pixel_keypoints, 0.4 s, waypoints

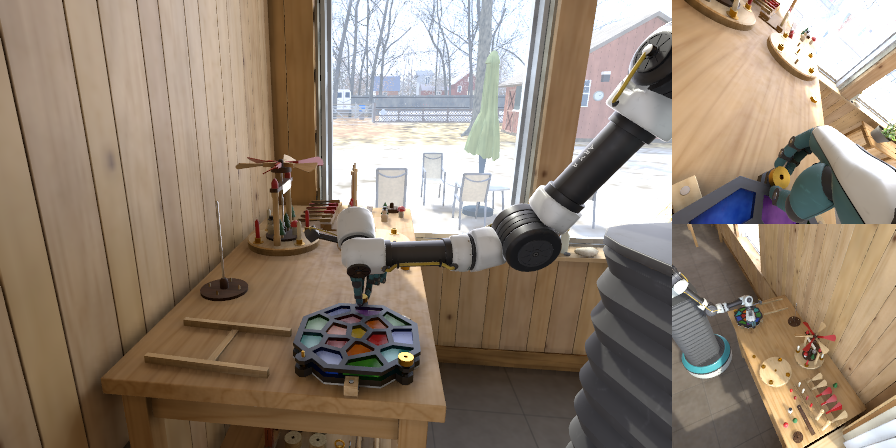R 59 167 967, 0 96 29, 33 -27 90, 19, tips 15 30 124, 24 64 124, 6 64 124, -10 43 56, -22 42 51. Base. Camera 489, 0 -96 -29

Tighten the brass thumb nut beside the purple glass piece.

R524533501520609510527604491t505527490i498488496m499489495r500500500l500500500 B500500500
